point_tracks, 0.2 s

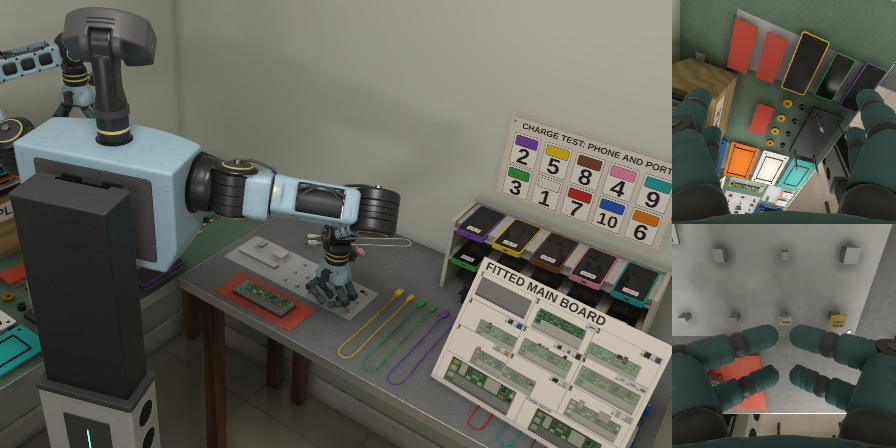R -16 206 1760, -12 87 47, 82 35 -44, 7, tips 19 -11 109, 19 12 109, -19 12 109, -19 -12 109. L -652 -237 1788, -7 84 53, 97 19 -18, 112, tips 19 66 131, 19 -66 131, -19 -66 131, -19 66 131. Base. Camera 1982, 7 -84 -53
0: (334.6, 264.0, 1.704)
1: (324.4, 302.0, 1.766)
2: (333.0, 306.3, 1.754)
3: (0.019, -0.011, 0.109)
4: (0.019, 0.012, 0.109)
5: (-0.019, 0.012, 0.109)
6: (-0.019, -0.012, 0.109)
10: (75.8, 86.8, 1.724)
11: (104.9, 135.4, 1.777)
12: (58.8, 126.6, 1.800)
13: (0.019, 0.066, 0.131)
14: (0.019, -0.066, 0.131)
15: (-0.019, -0.066, 0.131)
16: (-0.019, 0.066, 0.131)
base: (0.000, 0.000, 0.000)

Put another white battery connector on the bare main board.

0: (334.4, 267.0, 1.710)
1: (324.4, 304.7, 1.772)
2: (332.9, 309.0, 1.760)
5: (-0.019, 0.011, 0.109)
10: (75.8, 86.8, 1.725)
11: (104.9, 135.4, 1.777)
12: (58.8, 126.6, 1.800)
